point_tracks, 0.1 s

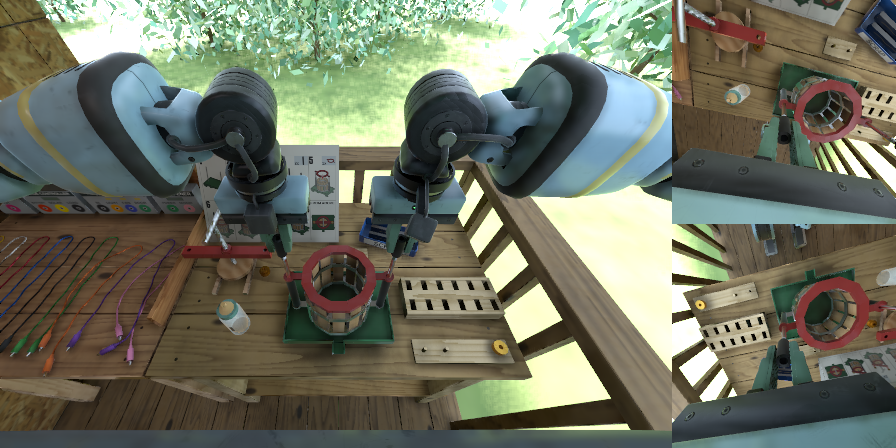R 103 33 394, 0 67 74, -100 0 0, 17. L -92 32 393, 1 66 75, 100 0 0, 16. Base. Head 0 48. Camera 590, 0 -67 -75
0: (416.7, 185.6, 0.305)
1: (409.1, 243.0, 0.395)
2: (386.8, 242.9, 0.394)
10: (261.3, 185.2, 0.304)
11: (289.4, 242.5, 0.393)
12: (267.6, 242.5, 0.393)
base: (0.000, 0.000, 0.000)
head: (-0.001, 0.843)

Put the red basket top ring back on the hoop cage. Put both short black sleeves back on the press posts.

0: (415.8, 188.6, 0.309)
1: (403.4, 244.8, 0.398)
2: (391.3, 244.8, 0.398)
10: (262.6, 188.3, 0.309)
11: (285.3, 244.2, 0.398)
12: (273.2, 244.2, 0.398)
